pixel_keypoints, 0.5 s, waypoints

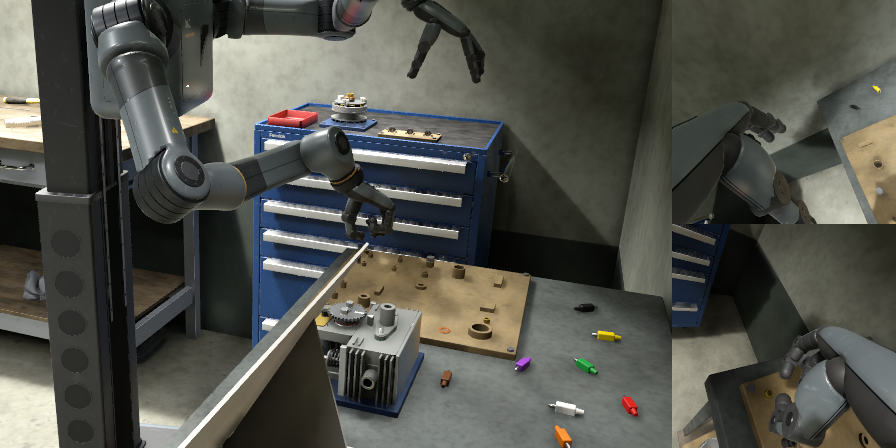R 65 32 1459, -5 95 32, 93 -7 36, 8, tips 18 29 107, 25 63 109, 6 43 75, -13 41 67. L 204 -283 1373, -4 95 32, -99 -7 7, 96, tips 17 13 122, 29 -106 123, 6 -107 125, -18 -107 121. Base. Camera 522, 4 -95 -32

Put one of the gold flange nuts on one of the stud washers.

R533460509523546508537543509t500500500i500500500m500500500r500500500 L613176500 B500500500
